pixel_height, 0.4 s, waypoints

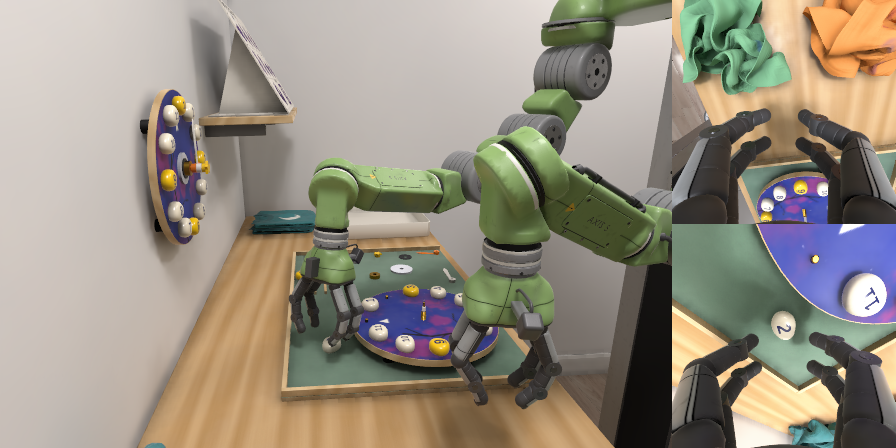R -31 407 709, -10 99 -13, 78 0 -63, 56, tips 19 -35 146, 18 36 147, -18 35 147, -18 -36 147. L 184 340 456, 0 100 0, -99 0 12, 29, tips 19 23 147, 18 -23 146, -18 -23 146, -18 22 146. Base. Camera 463, -1 29 96, 100 2 0

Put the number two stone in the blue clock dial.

R324333046500500501499t500501500i500498499m500499500r500501500 L498384123500500500499t500499500i500500500m500500500r500500500 B500500500
